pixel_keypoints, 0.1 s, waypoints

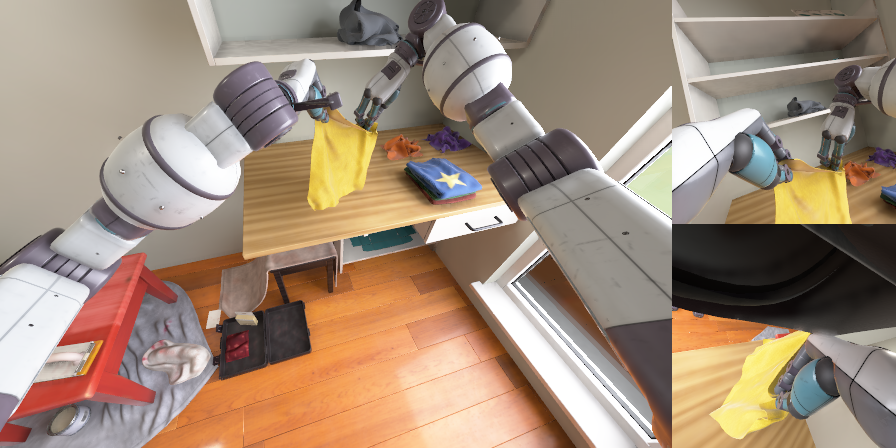R 92 -299 663, -29 44 85, -70 51 -50, 0, tips 19 44 154, 29 59 154, 6 59 154. L -31 -260 519, 32 6 95, 14 98 -10, 0, tips 21 -48 154, 32 -63 155, 5 -58 153. Base. Head 0 46. Camera 1351, 0 -69 -72

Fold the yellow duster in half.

R552284485535343487531346487t506533487i499481491m501491494 L465266470489329477488317477t504467486i496522490m501507496 B500500500 E504500
